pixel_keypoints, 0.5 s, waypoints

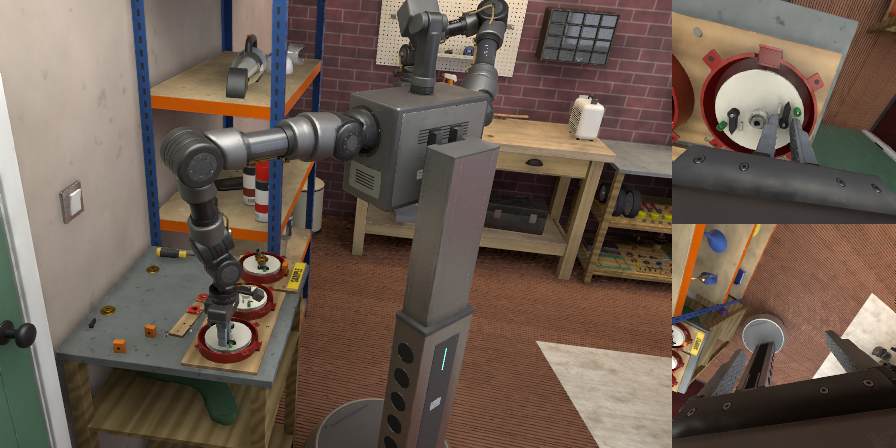R 245 -388 1972, -7 90 44, 77 -23 60, 110. L -283 290 1401, -7 90 44, -14 42 -90, 18. Base. Camera 949, 7 -90 -44

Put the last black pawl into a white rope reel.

R571286500 L383593493378666482387640504 B500500500
